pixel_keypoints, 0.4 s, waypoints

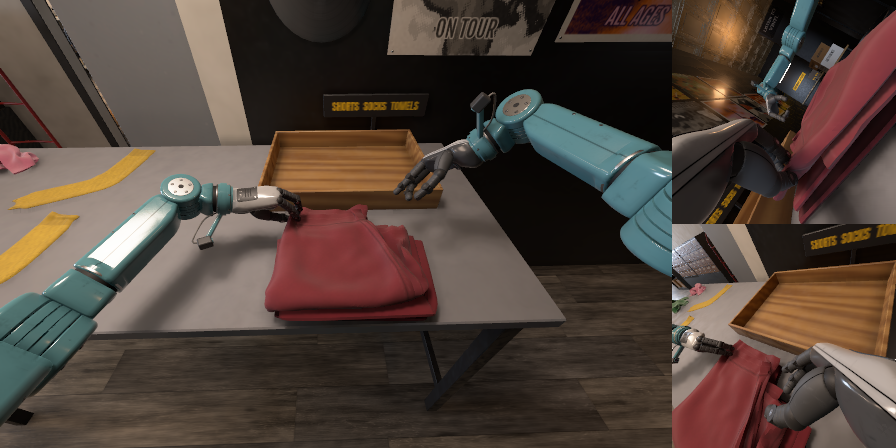R 160 -64 540, -63 77 -5, -30 -19 93, 43, tips 15 25 124, 21 99 126, 4 68 125. L -100 -17 607, 53 35 77, -82 45 36, 3, tips 14 -38 124, 22 -55 126, 4 -57 125. Base. Head 0 43. Camera 1278, 0 -73 -68

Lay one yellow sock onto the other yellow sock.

R611387500586454494567451505t500499500i500504498m500500500 L416454500448494507464480493t501513500i499488499m500490500 B500500500
